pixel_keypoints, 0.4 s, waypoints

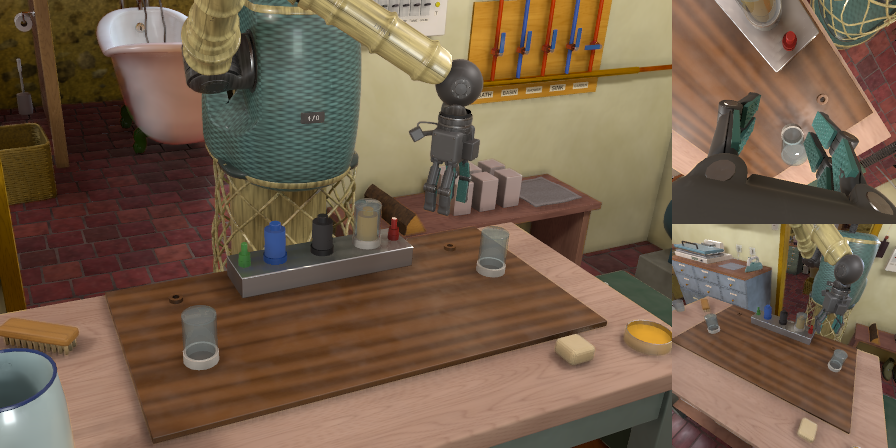R 217 -49 1460, -4 91 42, 56 -33 76, 69. Camera 731, 3 -91 -42

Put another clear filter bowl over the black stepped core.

R666408507660507502656479511
